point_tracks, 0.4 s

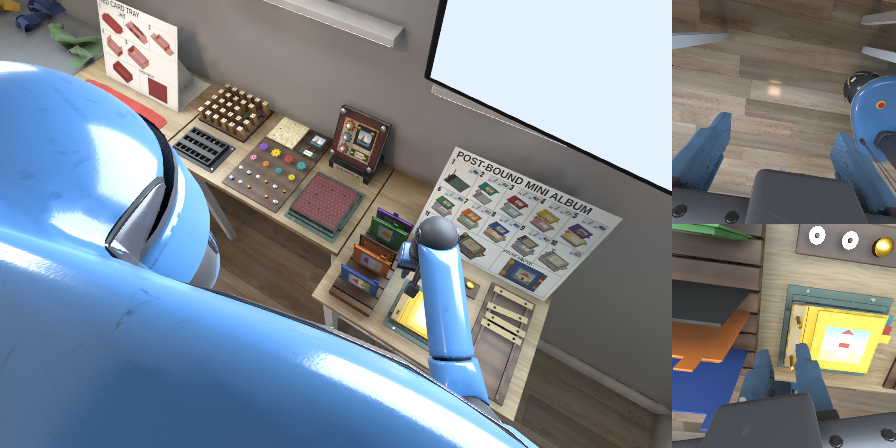R 188 124 817, -1 46 89, 97 22 -10, 23. L -467 -93 887, 0 47 88, 84 47 -25, 94. Base. Camera 938, 0 -47 -88
0: (422.2, 254.7, 0.710)
1: (401.7, 270.4, 0.819)
2: (418.6, 274.4, 0.815)
10: (140.3, 160.3, 0.782)
11: (178.6, 198.2, 0.873)
12: (148.8, 179.5, 0.902)
base: (0.000, 0.000, 0.000)

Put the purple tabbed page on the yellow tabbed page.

0: (426.2, 232.3, 0.689)
1: (403.8, 252.9, 0.796)
2: (421.1, 252.3, 0.798)
10: (140.2, 160.4, 0.781)
11: (178.6, 198.2, 0.873)
12: (148.8, 179.5, 0.901)
